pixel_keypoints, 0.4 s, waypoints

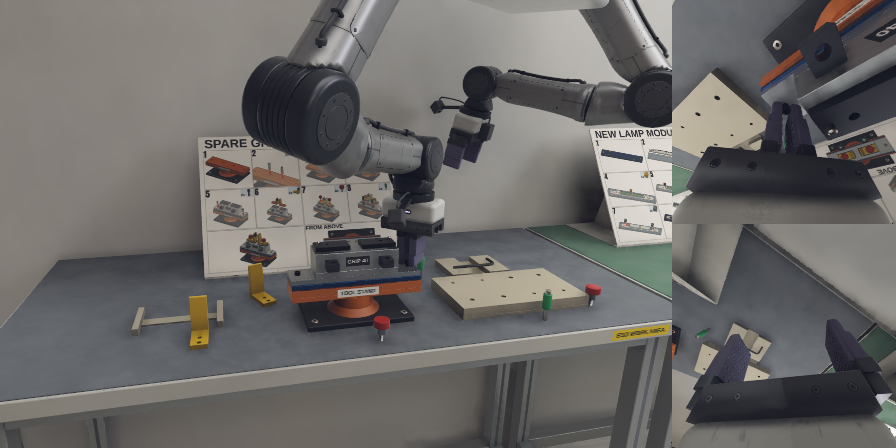R 289 -151 1162, -19 90 40, 58 -23 78, 94. L 131 56 879, 0 96 28, -83 -16 53, 9. Base. Camera 392, 0 -96 -28

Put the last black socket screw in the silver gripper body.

R638325500 L580449491575547493580553488 B500500500
